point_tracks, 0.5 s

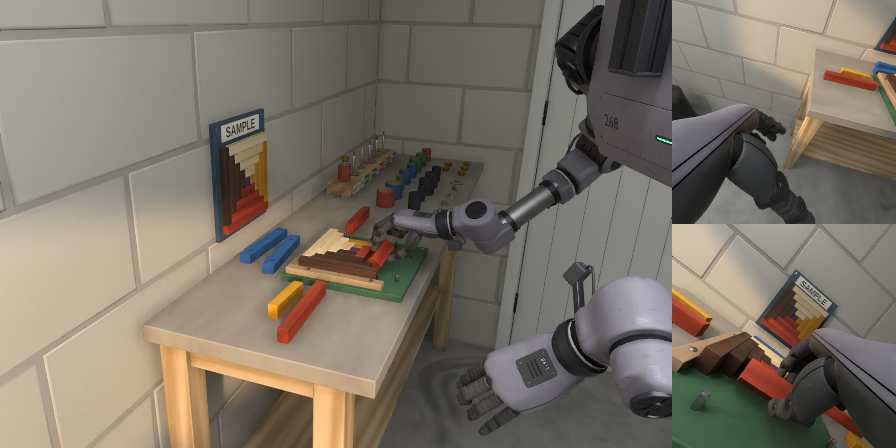R 107 60 1239, -55 68 48, -76 -65 5, 26, tips 15 26 125, 22 67 126, 5 66 126, -12 42 56, -28 40 51. L 229 209 747, 13 47 87, 96 -29 1, 96, tips 15 12 123, 26 -105 124, 5 -106 125, -16 -106 122, -40 -102 103. Base. Camera 1387, 2 -93 -36
0: (416.4, 213.0, 1.181)
1: (390.7, 256.7, 1.237)
2: (375.0, 243.3, 1.240)
3: (0.015, 0.026, 0.125)
4: (0.022, 0.067, 0.126)
5: (0.005, 0.066, 0.126)
6: (-0.012, 0.042, 0.056)
7: (-0.028, 0.040, 0.051)
10: (519.5, 354.2, 0.642)
11: (546.4, 365.5, 0.747)
12: (464.2, 390.6, 0.746)
13: (0.015, 0.012, 0.123)
14: (0.026, -0.105, 0.124)
15: (0.005, -0.106, 0.125)
16: (-0.016, -0.106, 0.122)
17: (-0.040, -0.102, 0.103)
base: (0.000, 0.000, 0.000)

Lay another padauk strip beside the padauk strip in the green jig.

0: (415.6, 216.6, 1.181)
1: (389.9, 260.3, 1.237)
2: (374.3, 246.8, 1.239)
3: (0.015, 0.024, 0.125)
4: (0.022, 0.068, 0.126)
5: (0.005, 0.067, 0.126)
6: (-0.012, 0.041, 0.056)
7: (-0.027, 0.040, 0.051)
10: (519.3, 354.1, 0.642)
11: (546.3, 365.4, 0.747)
12: (464.1, 390.5, 0.746)
